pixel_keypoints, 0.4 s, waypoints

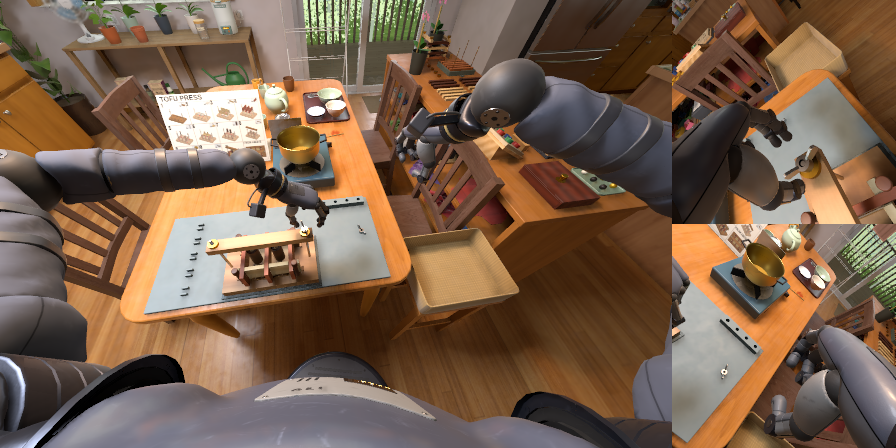R 157 -117 487, 0 59 81, -35 -76 55, 22, tips 17 21 106, 17 73 108, 6 44 74, -10 40 66, -21 39 60. L -78 -4 621, 0 59 81, -99 12 -9, 47, tips 15 -16 124, 24 -77 125, 6 -79 125, -10 -40 62, -22 -39 56. Base. Camera 701, 0 -59 -81

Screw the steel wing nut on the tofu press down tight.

R588338500577429496565408504t500499500i500501500m500500500r500500500l500500499 L468449505460496504486492505t500501500i500500500m500500500r500500503l501500502 B500500500
